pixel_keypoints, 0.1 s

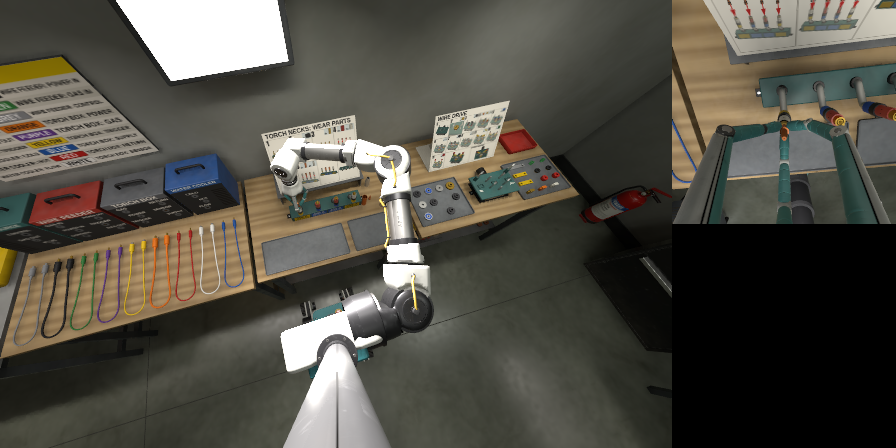R -173 -84 1025, 0 40 92, 94 32 -14, 9, tips 0 -10 199, 10 5 199, -9 6 199. Base. Camera 1079, 0 -40 -92

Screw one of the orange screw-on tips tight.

R457450500461470500462474499t500511497i488494495m512491495 B500500500
